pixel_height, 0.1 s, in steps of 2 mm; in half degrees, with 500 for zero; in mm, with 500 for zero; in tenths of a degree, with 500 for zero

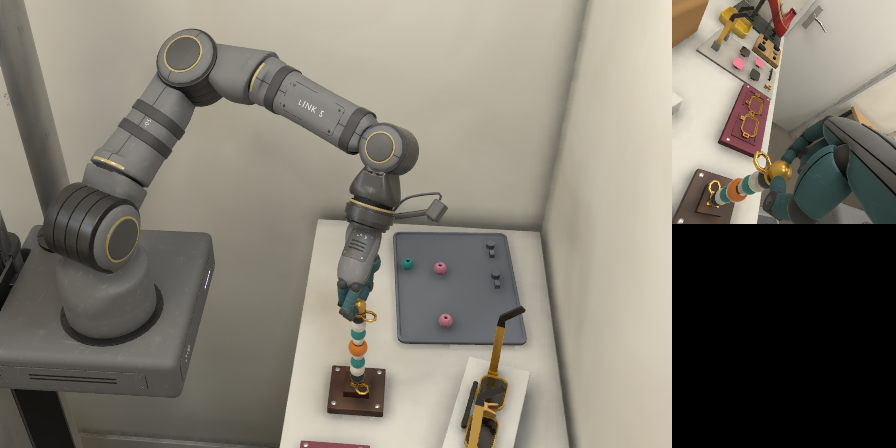R 28 827 803, 0 100 0, -47 0 -88, 7, tips 13 26 91, 15 53 92, 5 37 53. Base. Camera 1824, 0 65 76, 100 0 0

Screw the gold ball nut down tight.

R356308498500509500493t504518489i504481488m500500500 B500500500
